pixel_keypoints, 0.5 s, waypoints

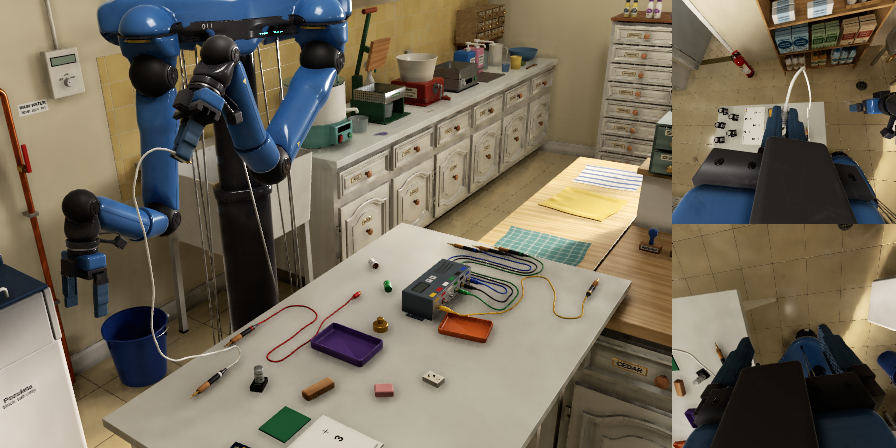R -552 181 1449, -3 98 21, -83 -14 54, 94. L -289 -132 1230, -27 91 -31, -67 6 74, 11. Base. Camera 918, -3 -91 -41

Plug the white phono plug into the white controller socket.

R248542500 L367312500343394497349393503 B500500500
